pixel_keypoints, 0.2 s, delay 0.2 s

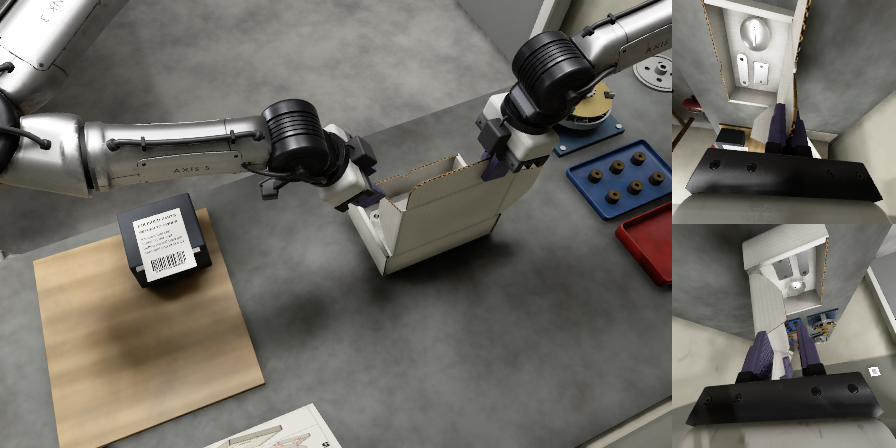R 42 -55 795, 53 24 82, -30 -85 44, 32. L 225 -80 807, -18 57 80, 41 78 -47, 2. Base. Camera 866, 2 -52 -85

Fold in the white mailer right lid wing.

R541350412573446430553394439 L693323500658422501652409499 B500500500
